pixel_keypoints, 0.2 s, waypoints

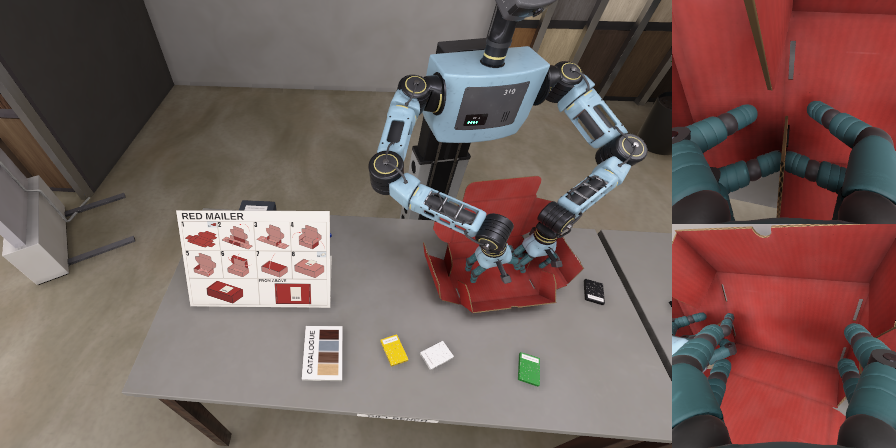R 442 123 1028, 33 47 82, -93 32 19, 106, tips 19 -61 131, 19 61 131, -19 61 131, -19 -61 132. L 608 124 1144, 7 64 76, -98 17 -4, 41, tips 19 27 130, 19 -29 121, -19 -7 107, -19 5 107. Base. Camera 986, -1 -66 -75

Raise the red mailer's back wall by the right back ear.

R650542496672558490636577493t500512500i500488500m500488500r500511499 L704524502682561502698556501i500500500m500517483r500483483 B500500500
